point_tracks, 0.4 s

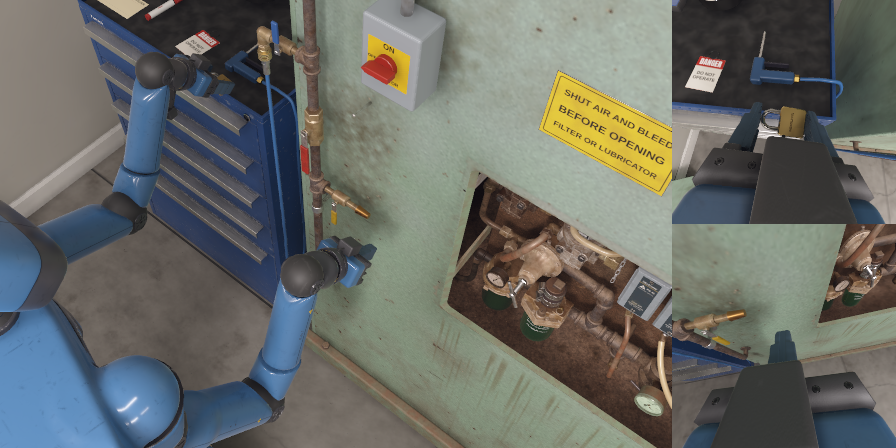R 64 57 1452, 55 -15 82, 73 55 -39, 0. L -270 -331 1658, 41 -11 90, 74 62 -26, 61. Camera 2218, 0 -57 -82
0: (333.9, 263.0, 1.353)
1: (363.4, 248.5, 1.456)
2: (371.0, 254.2, 1.448)
10: (184.6, 73.9, 1.549)
11: (228.8, 87.8, 1.647)
12: (203.9, 67.8, 1.668)

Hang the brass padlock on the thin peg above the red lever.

0: (333.8, 263.1, 1.353)
1: (363.4, 248.5, 1.456)
2: (370.9, 254.3, 1.448)
10: (167.6, 96.1, 1.481)
11: (214.8, 102.9, 1.577)
12: (195.3, 78.2, 1.586)
